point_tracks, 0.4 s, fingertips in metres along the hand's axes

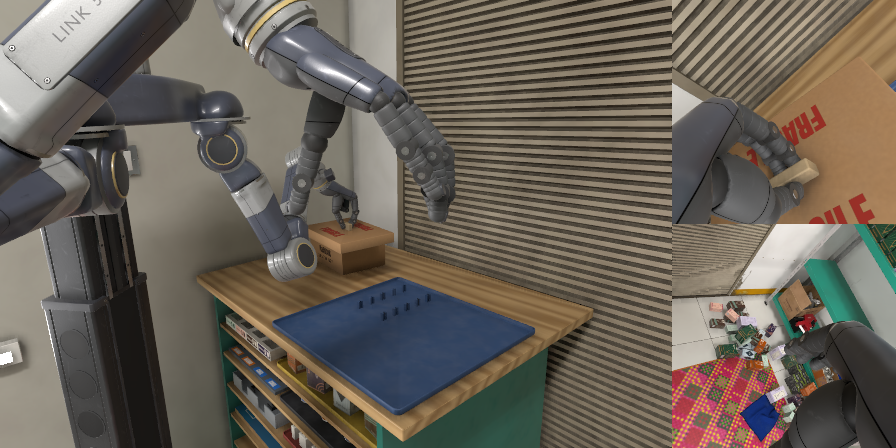R 24 -19 368, 4 97 25, 98 2 -22, 96, tips 15 -12 123, 21 106 124, 4 106 125, -13 107 122, -28 104 102. L 31 0 1295, 10 96 28, -86 22 -46, 7, tips 15 -35 124, 23 -57 125, 7 -57 125, -10 -42 56, -22 -42 51. Base. Camera 510, -4 -97 -25
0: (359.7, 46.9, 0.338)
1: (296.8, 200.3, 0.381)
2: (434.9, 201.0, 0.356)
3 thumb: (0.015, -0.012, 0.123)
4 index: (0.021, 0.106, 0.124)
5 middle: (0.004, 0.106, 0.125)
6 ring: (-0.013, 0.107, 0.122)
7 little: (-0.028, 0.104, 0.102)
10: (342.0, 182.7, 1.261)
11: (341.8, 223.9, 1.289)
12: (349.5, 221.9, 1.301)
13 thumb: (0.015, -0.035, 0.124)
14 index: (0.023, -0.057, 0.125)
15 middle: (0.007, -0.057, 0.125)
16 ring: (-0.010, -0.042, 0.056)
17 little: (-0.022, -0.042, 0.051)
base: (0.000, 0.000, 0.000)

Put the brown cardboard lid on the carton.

0: (359.4, 47.0, 0.338)
1: (296.7, 200.7, 0.380)
2: (434.9, 201.2, 0.355)
10: (341.3, 181.3, 1.286)
11: (342.3, 221.5, 1.315)
12: (348.0, 219.9, 1.324)
13 thumb: (0.017, -0.054, 0.117)
14 index: (0.021, -0.046, 0.121)
15 middle: (0.006, -0.047, 0.120)
16 ring: (-0.011, -0.043, 0.056)
17 little: (-0.021, -0.041, 0.051)
